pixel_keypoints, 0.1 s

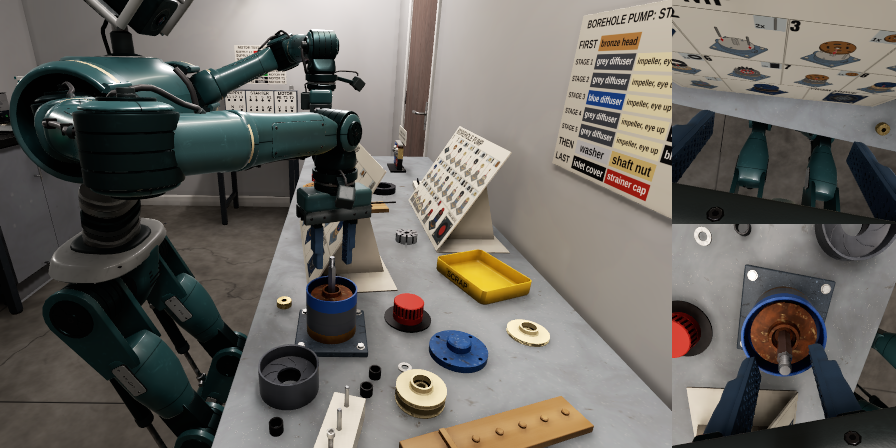R -5 57 678, -3 93 36, -92 12 -38, 41. L -34 -186 946, -1 93 37, 0 37 -93, 110. Base. Camera 457, 1 -93 -37

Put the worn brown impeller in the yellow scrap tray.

R497482522511576520479585521 L485298500 B500500500
